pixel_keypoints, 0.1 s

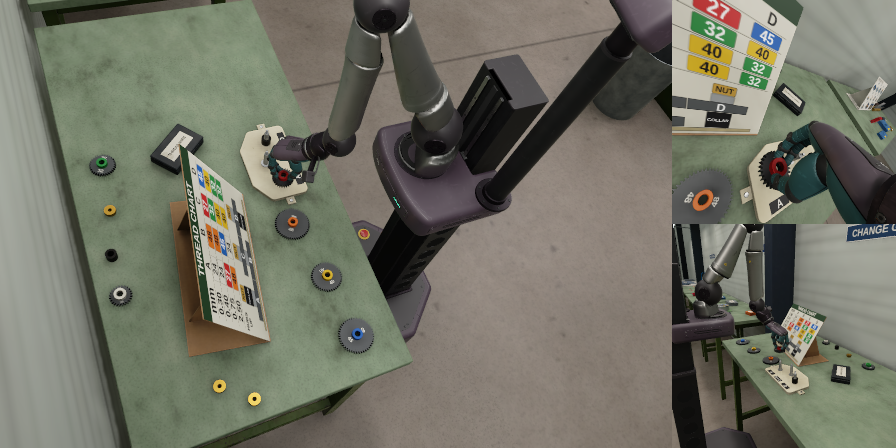R -137 -131 1434, -17 46 87, -91 -42 4, 18, tips 15 27 124, 25 61 126, 5 60 125, -10 43 56, -22 42 51. Base. Camera 1335, 18 -46 -87

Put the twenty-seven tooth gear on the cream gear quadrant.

R452366520451410519443404519t503525491i496483493m500490496r500499501l500500500 B500500500
